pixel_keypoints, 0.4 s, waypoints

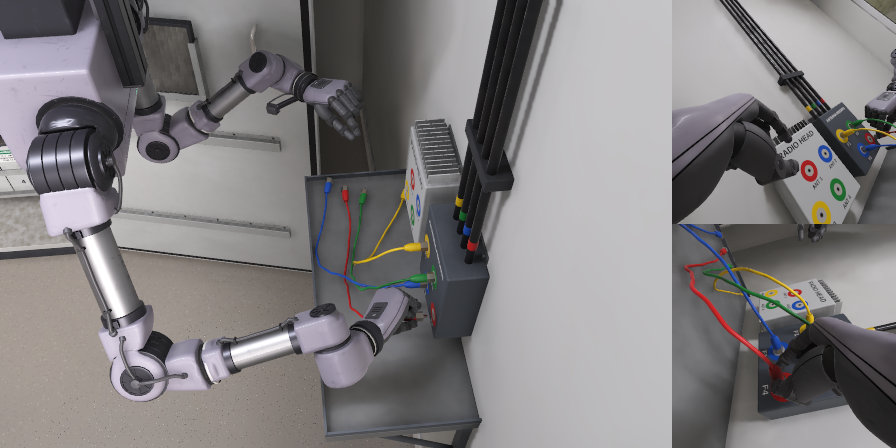R 144 173 1228, 71 24 66, 8 -96 26, 4, tips 15 32 125, 21 57 126, 5 45 63, -12 43 56, -28 40 51. L 37 -192 1340, 64 77 9, -37 20 91, 13, tips 15 -27 125, 22 -66 125, 5 -44 74, -11 -40 66, -27 -37 60. Base. Camera 1211, -1 -62 -79

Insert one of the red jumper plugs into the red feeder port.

R537617499579638501579625499t503513496i499488495m500500500r500500500l500500500 L480293500515364498520357502t500500500i500500500m500500500r500500500l500500499
